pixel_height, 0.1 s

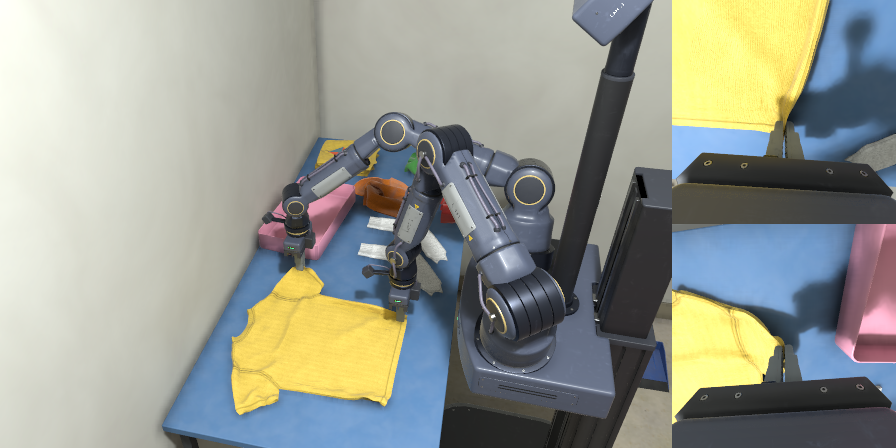R -135 1097 1265, -1 100 0, 27 0 96, 2. L 134 1131 1094, 1 100 1, 27 -1 96, 3. Base. Camera 1159, -2 60 80, 100 3 0

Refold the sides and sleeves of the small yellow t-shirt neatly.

R298262079501500500498 L400314032502500500497 B500500500
